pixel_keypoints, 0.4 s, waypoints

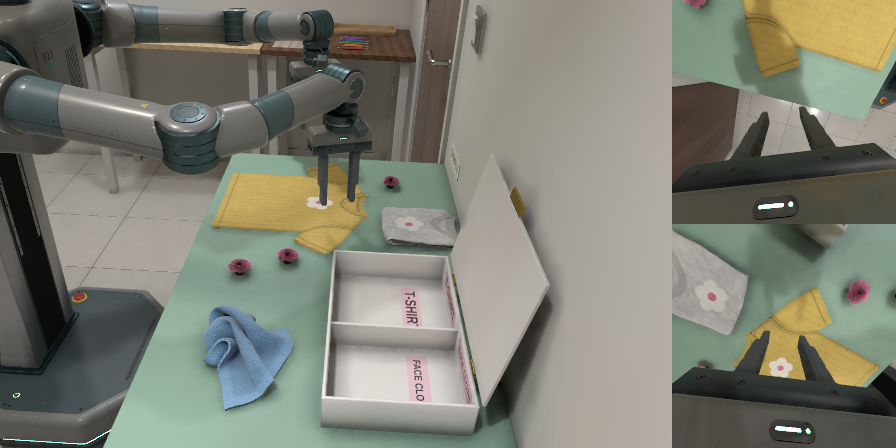R 3 -60 1292, -4 84 53, -95 13 -28, 53. L -60 -278 1592, -4 84 54, -93 16 -32, 57. Base. Camera 723, 4 -84 -54

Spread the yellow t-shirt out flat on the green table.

R505401502517472497489473509 L504324446490390455514389442 B500500500
